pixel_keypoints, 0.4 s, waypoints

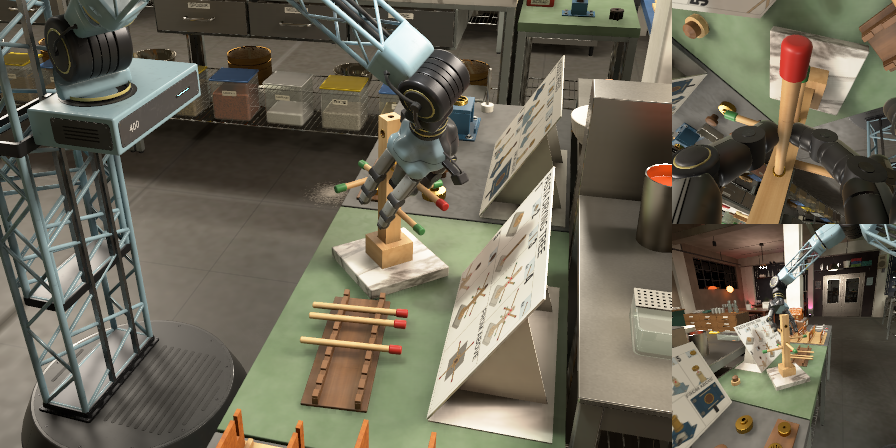R 150 -72 1360, 2 48 88, -85 47 -24, 5, tips 0 -15 175, 30 95 176, 0 13 177, -30 96 176. Camera 872, -2 -86 -50

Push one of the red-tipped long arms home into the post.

R579376516579428514570436515t500521490i500500500m500466481r500500500
